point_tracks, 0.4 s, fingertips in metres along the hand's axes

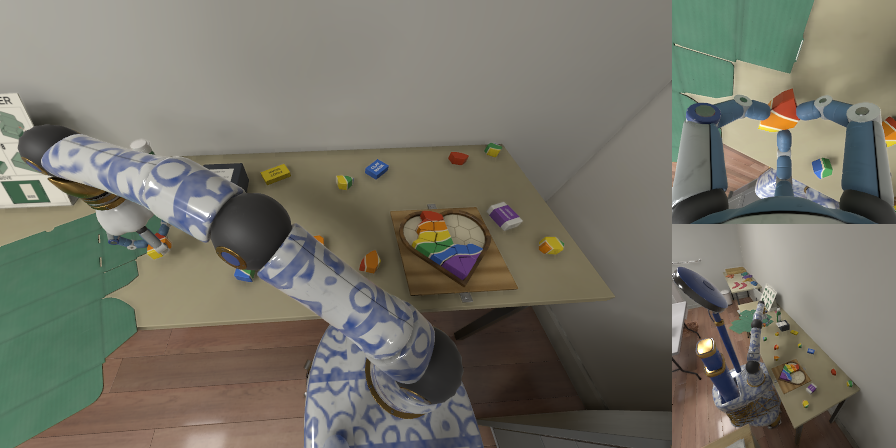R -404 42 564, 0 59 81, 95 -26 19, 32, tips 0 -25 132, 21 12 133, -20 12 133. Base. Camera 535, 0 -59 -81
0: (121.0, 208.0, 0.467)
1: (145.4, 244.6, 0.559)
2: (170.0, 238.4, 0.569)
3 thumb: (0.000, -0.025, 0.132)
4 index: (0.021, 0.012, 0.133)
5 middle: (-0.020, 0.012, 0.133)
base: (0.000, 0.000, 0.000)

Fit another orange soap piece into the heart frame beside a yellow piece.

0: (171.8, 194.8, 0.453)
1: (191.8, 233.8, 0.547)
2: (209.3, 229.4, 0.554)
3 thumb: (0.000, -0.016, 0.128)
4 index: (0.009, 0.006, 0.126)
5 middle: (-0.008, 0.004, 0.125)
